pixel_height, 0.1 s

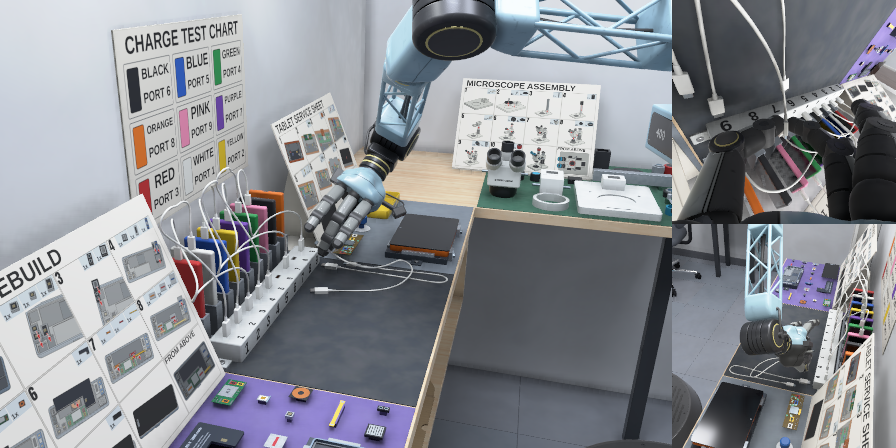R -15 497 1177, -51 67 -54, 1 -62 -78, 0, tips 0 -11 174, 30 96 176, 0 13 176, -30 94 176. Base. Camera 574, 0 36 93, 100 -1 0

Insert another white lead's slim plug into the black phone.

R328233100490515484500t500520489i500500500m500468483r500500500 B500500500
